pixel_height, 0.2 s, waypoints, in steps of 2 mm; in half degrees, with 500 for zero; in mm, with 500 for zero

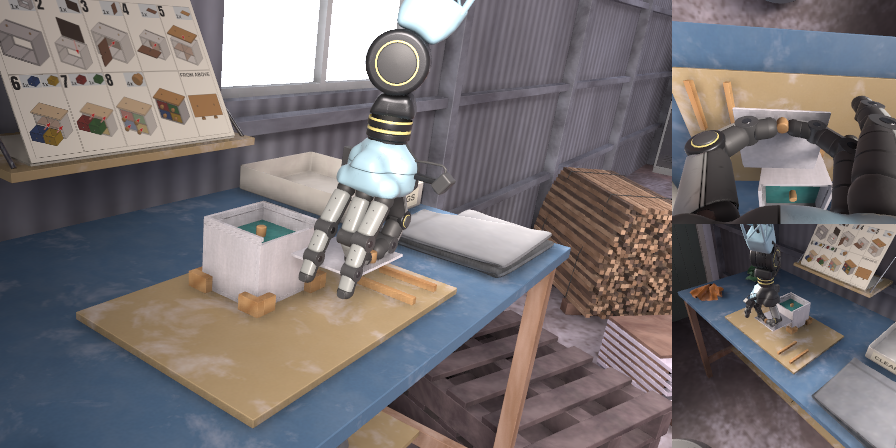R 80 336 823, -3 100 -1, -60 -2 -80, 9, tips 0 -20 157, 30 96 176, 0 13 160, -30 101 174. Camera 1246, 3 33 94, 100 -10 0

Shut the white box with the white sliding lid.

R354255461500500501491t500505498i500495502m500490495r500496502
